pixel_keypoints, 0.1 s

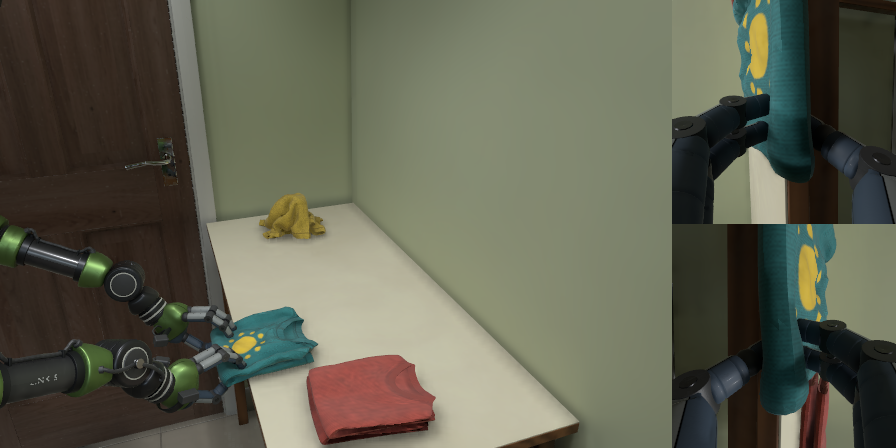R -191 277 990, 72 -4 70, 17 -96 -22, 7, tips 0 -10 141, 12 14 144, -12 14 144. L -228 235 1090, 97 26 1, -24 88 41, 13, tips 0 14 143, 12 -16 145, -12 -17 145. Base. Camera 649, -2 -92 -40

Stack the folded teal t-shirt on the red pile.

R341740499398723498400709500t500503499i500496499m500495499 L335644500389671498391660502t500492497i500507499m500507498 B500500500
